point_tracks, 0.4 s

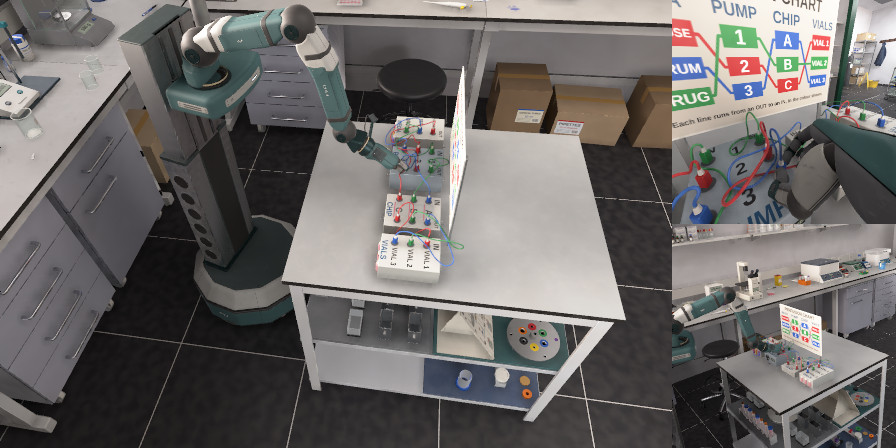R 225 -194 1576, 63 21 74, 51 61 -61, 1, tips 19 35 107, 20 57 108, 7 45 62. Base. Camera 1173, -5 -65 -76
0: (382.2, 153.6, 1.487)
1: (400.5, 163.2, 1.582)
2: (404.2, 166.5, 1.570)
3: (0.019, 0.035, 0.107)
4: (0.020, 0.057, 0.108)
5: (0.007, 0.045, 0.062)
base: (0.000, 0.000, 0.000)

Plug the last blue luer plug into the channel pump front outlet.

0: (382.2, 154.8, 1.492)
1: (400.4, 164.3, 1.588)
2: (404.0, 167.5, 1.576)
3: (0.020, 0.052, 0.097)
4: (0.021, 0.042, 0.098)
base: (0.000, 0.000, -0.001)
